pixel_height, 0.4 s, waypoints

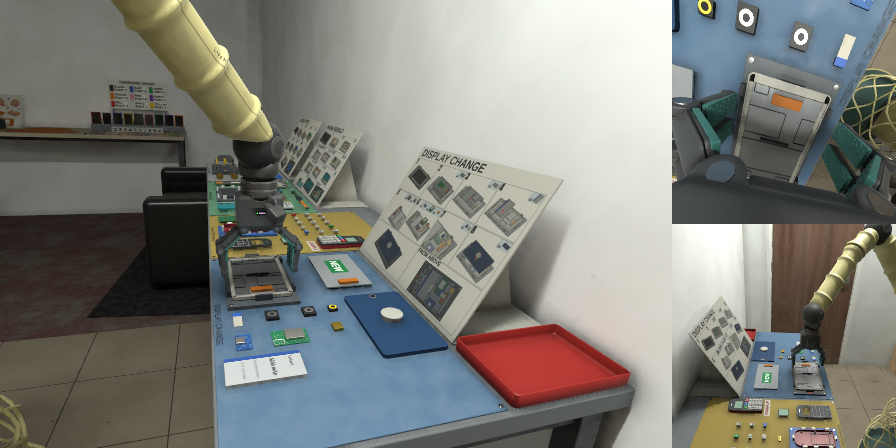R -128 309 702, 0 100 0, -95 0 -30, 112. Base. Camera 354, 2 29 96, 100 -5 0

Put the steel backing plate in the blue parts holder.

R258266040501500500500 B500500500
